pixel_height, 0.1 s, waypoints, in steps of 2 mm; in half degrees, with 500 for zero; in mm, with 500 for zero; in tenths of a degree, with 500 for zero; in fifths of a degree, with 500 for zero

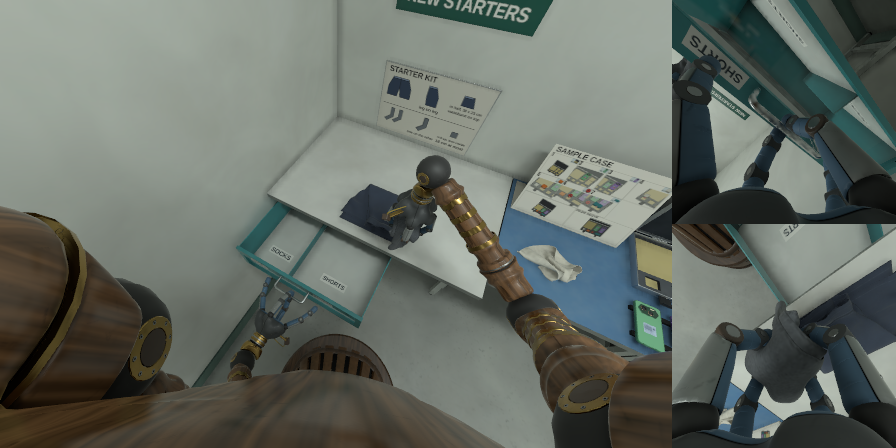R 242 736 433, 0 100 0, 35 0 94, 40, tips 0 -30 178, 30 1 178, 0 30 178, -29 0 179. L -187 1000 280, 50 5 86, -2 100 -4, 0, tips 0 9 179, 116 0 177, 0 -4 176, -116 0 177. Base. Head 10 58. Camera 1735, 0 85 53, 100 0 0

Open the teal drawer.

R405228499500500500499t500500500i500500500m500500500r500500500 L287296368499500501501t500470478i500500500m501534471r499500499 B500500500 E499500
